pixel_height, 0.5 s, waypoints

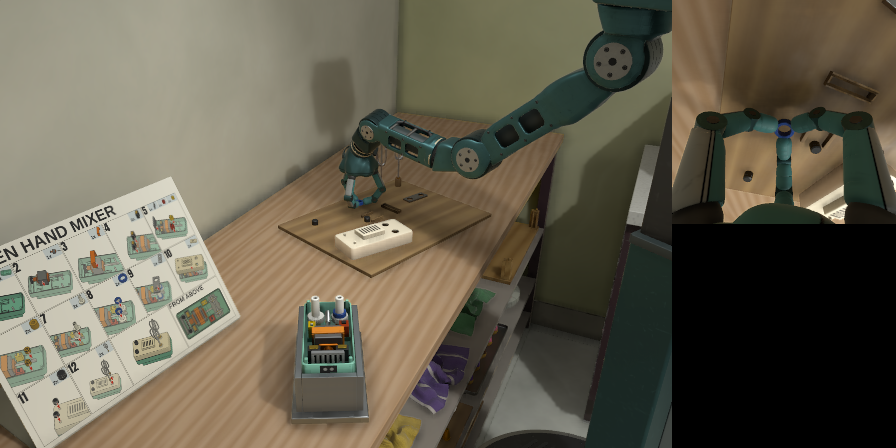R 50 676 1462, 0 100 0, 54 0 -84, 18, tips 0 -17 136, 16 9 136, -15 9 136. Base. Camera 702, -1 45 89, 100 1 0

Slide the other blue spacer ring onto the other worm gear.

R357194057500499500485t500503499i496497498m504497498 B500500500
